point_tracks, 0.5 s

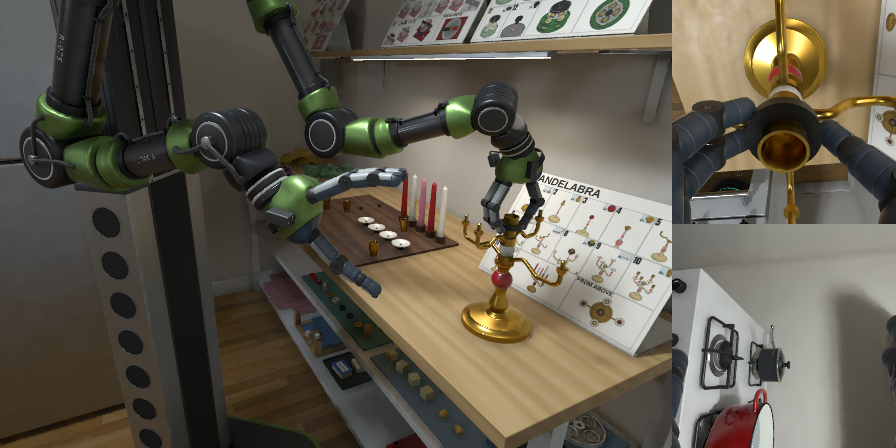R 53 13 508, 90 28 -34, 13 -91 -40, 126, tips 0 -75 146, 12 74 147, -12 74 147. L 348 -1 848, -1 94 35, 97 -7 23, 40, tips 0 30 145, 12 -27 146, -12 -28 146. Base. Camera 535, 0 -93 -36
0: (292.6, 207.2, 0.550)
1: (369.2, 285.3, 0.538)
2: (389.8, 175.9, 0.479)
3: (0.000, -0.075, 0.146)
4: (0.012, 0.074, 0.147)
5: (-0.012, 0.074, 0.147)
10: (519.0, 163.2, 0.806)
11: (522.1, 221.2, 0.855)
12: (495.7, 223.5, 0.841)
13: (0.000, 0.030, 0.145)
14: (0.012, -0.027, 0.146)
15: (-0.012, -0.028, 0.146)
base: (0.000, 0.000, 0.000)

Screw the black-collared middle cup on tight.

0: (292.2, 207.2, 0.550)
1: (368.9, 285.3, 0.538)
2: (389.3, 175.8, 0.479)
10: (517.9, 162.6, 0.806)
11: (527.0, 221.7, 0.848)
12: (490.5, 221.9, 0.847)
13: (0.000, 0.037, 0.146)
14: (0.012, -0.035, 0.147)
15: (-0.012, -0.035, 0.147)
